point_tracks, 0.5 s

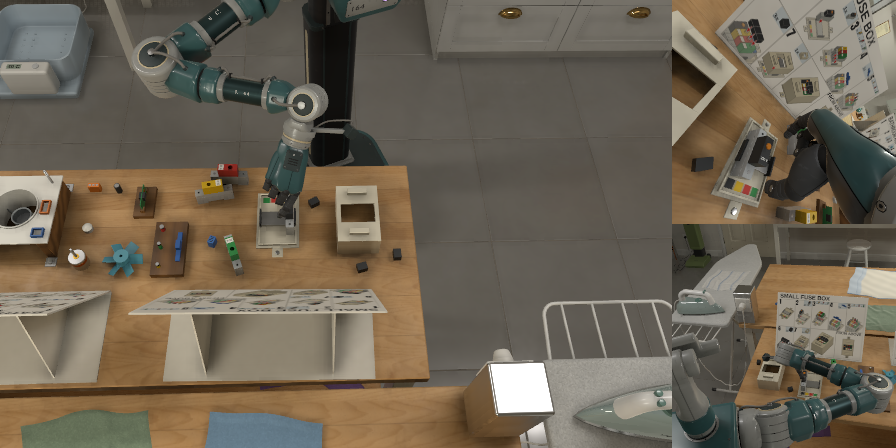R -114 -58 1268, -33 44 83, -8 87 -49, 45, tips 14 5 124, 15 88 125, 6 43 71, -10 41 61, -22 40 55. Base. Camera 1172, 2 -49 -87
0: (297.7, 167.1, 1.168)
1: (284.2, 183.6, 1.284)
2: (280.4, 209.1, 1.252)
3: (0.014, 0.005, 0.124)
4: (0.015, 0.088, 0.125)
5: (0.006, 0.043, 0.071)
6: (-0.010, 0.041, 0.061)
7: (-0.022, 0.040, 0.055)
base: (0.000, 0.000, 0.000)

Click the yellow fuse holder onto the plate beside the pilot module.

0: (250.4, 154.6, 1.156)
1: (258.6, 172.7, 1.278)
2: (238.2, 192.8, 1.251)
4: (0.015, 0.089, 0.125)
5: (0.006, 0.044, 0.074)
6: (-0.010, 0.041, 0.065)
7: (-0.021, 0.039, 0.059)
